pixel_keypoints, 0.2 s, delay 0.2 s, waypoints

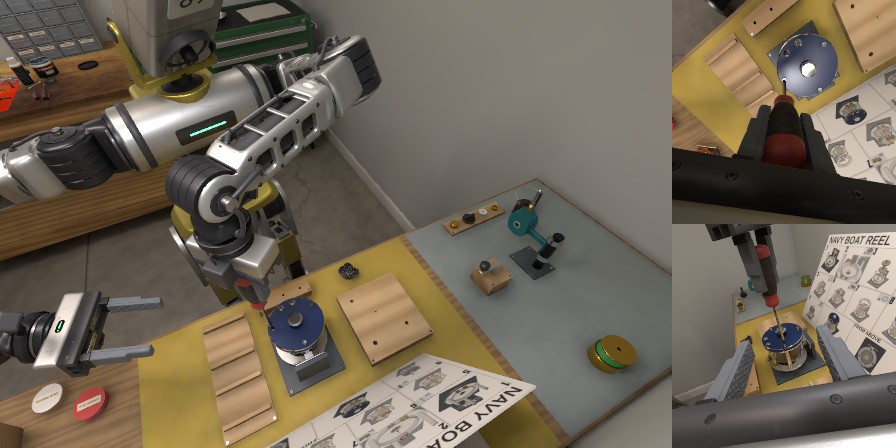R -283 155 490, 98 -4 21, 17 73 -66, 66. L -129 101 502, 5 66 75, 93 25 -28, 29. Base. Camera 692, -5 -66 -75

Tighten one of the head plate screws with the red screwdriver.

R222664499 L394526509417605508415588506 B500500500
